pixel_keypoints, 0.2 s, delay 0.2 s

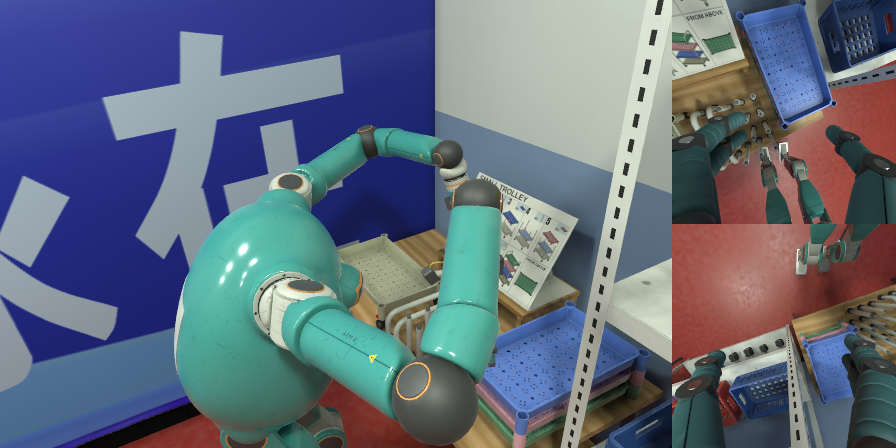R 231 173 811, 10 87 48, -13 -46 88, 126, tips 0 -75 146, 12 74 147, -12 74 147. L 357 43 1212, 36 91 22, -4 25 -97, 88, tips 0 56 146, 12 -50 147, -12 -50 147. Base. Camera 1660, -10 -87 -48

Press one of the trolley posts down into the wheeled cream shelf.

R636563500651695500619611500 L600496554622561547623551520t500487500i500519500m500519500 B500500500
